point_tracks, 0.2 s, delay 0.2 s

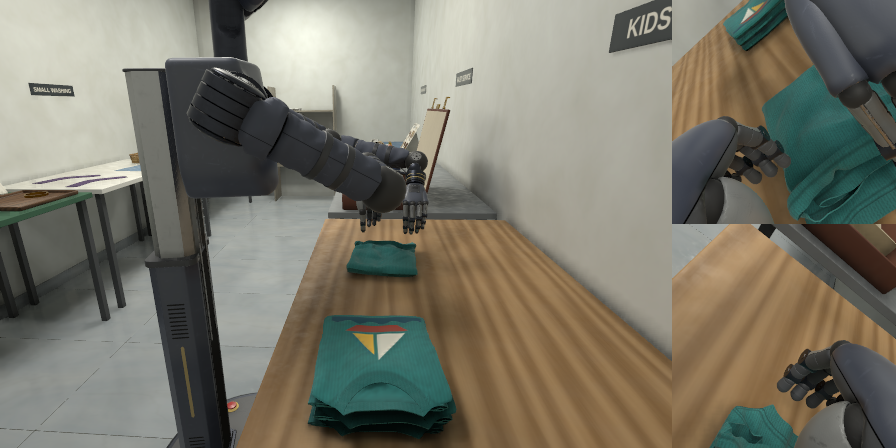R 91 3 1214, 0 98 22, 17 -21 96, 61, tips 15 8 124, 21 84 125, 4 85 126, -13 85 122, -28 87 109. L 225 8 1197, -3 97 22, 18 -21 96, 61, tips 15 -9 125, 21 -85 125, 4 -85 126, -13 -86 122, -28 -87 109. Base. Camera 443, -2 -96 -29
0: (364.1, 186.5, 1.188)
1: (362.2, 226.9, 1.175)
2: (364.8, 221.4, 1.253)
3: (0.015, 0.008, 0.124)
4: (0.021, 0.084, 0.125)
5: (0.004, 0.085, 0.126)
6: (-0.013, 0.085, 0.122)
7: (-0.028, 0.087, 0.109)
10: (409.4, 187.6, 1.171)
11: (406.6, 222.9, 1.236)
12: (406.7, 228.6, 1.158)
13: (0.015, -0.009, 0.125)
14: (0.021, -0.085, 0.125)
15: (0.004, -0.085, 0.126)
16: (-0.013, -0.086, 0.122)
17: (-0.028, -0.087, 0.109)
base: (0.000, 0.000, 0.000)

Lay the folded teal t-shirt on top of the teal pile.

0: (364.2, 188.4, 1.199)
1: (362.3, 228.5, 1.185)
2: (364.9, 222.9, 1.264)
3: (0.015, 0.009, 0.124)
5: (0.003, 0.085, 0.126)
6: (-0.013, 0.086, 0.122)
7: (-0.027, 0.087, 0.109)
10: (409.6, 189.5, 1.170)
11: (406.7, 224.8, 1.235)
12: (406.7, 230.6, 1.157)
13: (0.015, -0.008, 0.124)
